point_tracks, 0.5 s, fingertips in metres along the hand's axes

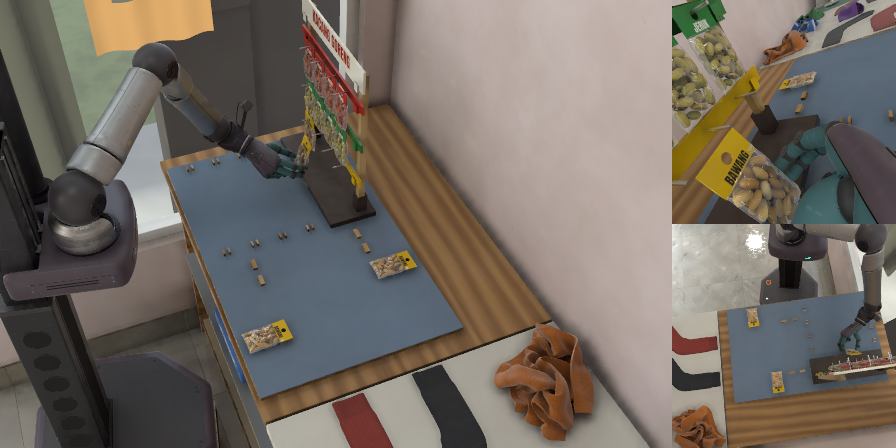R -102 -165 2140, 81 13 58, 37 65 -66, 47, tips 15 15 125, 24 77 125, 6 76 126, -10 42 57, -22 41 53. Base. Camera 1501, 1 -70 -72
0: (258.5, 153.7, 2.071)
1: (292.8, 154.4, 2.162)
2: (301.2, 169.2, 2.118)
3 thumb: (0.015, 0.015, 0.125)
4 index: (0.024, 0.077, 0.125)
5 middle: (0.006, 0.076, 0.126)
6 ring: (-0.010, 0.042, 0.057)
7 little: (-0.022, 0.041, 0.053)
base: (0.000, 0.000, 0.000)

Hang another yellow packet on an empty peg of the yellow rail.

0: (259.4, 150.9, 2.097)
1: (295.7, 148.4, 2.177)
2: (302.5, 160.1, 2.144)
3 thumb: (0.015, 0.021, 0.124)
4 index: (0.023, 0.074, 0.125)
5 middle: (0.006, 0.072, 0.125)
6 ring: (-0.010, 0.043, 0.057)
7 little: (-0.021, 0.040, 0.053)
